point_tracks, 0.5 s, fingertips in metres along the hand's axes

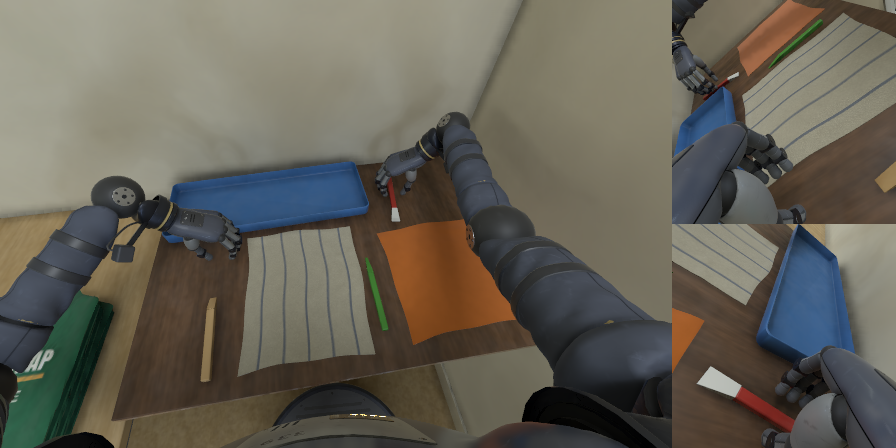R 167 -94 787, -1 60 80, -100 0 0, 36, tips 15 21 125, 21 72 125, 4 73 125, -12 73 122, -28 75 110. L -265 70 627, 0 60 80, -99 13 -9, 36, tips 15 -22 124, 21 -72 126, 4 -73 126, -12 -73 122, -28 -75 109. Base. Head -5 53. Camera 605, 0 -60 -80
0: (401.5, 157.0, 0.691)
1: (402.9, 190.1, 0.787)
2: (383.4, 190.0, 0.787)
3 thumb: (0.015, 0.021, 0.125)
4 index: (0.021, 0.072, 0.125)
5 middle: (0.004, 0.073, 0.125)
6 ring: (-0.012, 0.073, 0.122)
7 little: (-0.028, 0.075, 0.110)
10: (197.8, 221.8, 0.531)
11: (206.4, 255.2, 0.625)
12: (231.4, 251.8, 0.630)
13 thumb: (0.015, -0.022, 0.124)
14 index: (0.021, -0.072, 0.126)
15 middle: (0.004, -0.073, 0.126)
16 ring: (-0.012, -0.073, 0.122)
17 little: (-0.028, -0.075, 0.109)
base: (0.000, 0.000, 0.000)
head: (-0.081, 0.931)

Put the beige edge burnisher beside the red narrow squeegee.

0: (400.4, 161.5, 0.702)
1: (401.5, 193.6, 0.798)
2: (383.2, 193.5, 0.798)
3 thumb: (0.015, 0.025, 0.125)
4 index: (0.021, 0.070, 0.125)
5 middle: (0.004, 0.070, 0.125)
6 ring: (-0.012, 0.070, 0.122)
7 little: (-0.028, 0.073, 0.110)
10: (197.8, 221.7, 0.531)
11: (206.4, 255.1, 0.625)
12: (231.4, 251.8, 0.630)
14 index: (0.021, -0.072, 0.125)
15 middle: (0.004, -0.072, 0.126)
